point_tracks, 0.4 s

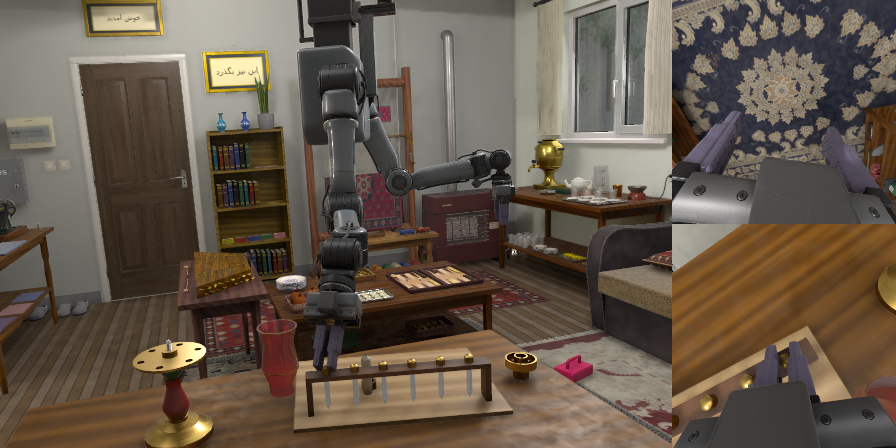R -18 238 932, -14 84 -52, -96 1 28, 13. L 581 -18 1905, 6 98 17, -13 18 -98, 94. Base. Camera 1340, -6 -98 -17
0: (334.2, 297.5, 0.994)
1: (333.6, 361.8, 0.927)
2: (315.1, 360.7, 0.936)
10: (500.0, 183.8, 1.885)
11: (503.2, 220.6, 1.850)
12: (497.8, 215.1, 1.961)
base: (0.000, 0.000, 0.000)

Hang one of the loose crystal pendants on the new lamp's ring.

0: (333.4, 285.9, 0.990)
1: (329.1, 349.5, 0.925)
2: (317.8, 348.9, 0.931)
10: (500.0, 183.8, 1.884)
11: (503.3, 220.6, 1.849)
12: (497.8, 215.1, 1.961)
